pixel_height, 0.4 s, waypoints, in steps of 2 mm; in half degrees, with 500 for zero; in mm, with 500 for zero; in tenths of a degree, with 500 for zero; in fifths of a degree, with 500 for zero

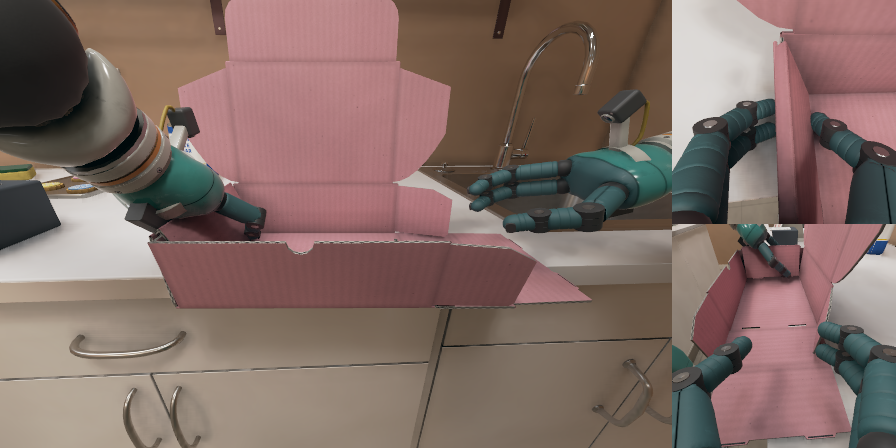R 186 95 265, -95 32 5, 4 -4 100, 60, tips 0 -39 145, 12 39 146, -12 38 146. L -141 137 291, 7 72 69, 100 -2 -8, 29, tips 0 32 145, 12 -14 147, -12 -14 144. Base. Head -3 24. Camera 1071, 0 40 92, 100 0 0

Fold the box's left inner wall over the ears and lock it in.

R497208487500500500563t500459495i500536497m500537497 L228234464502499501485t500486497i500516493m500500500 B500500500
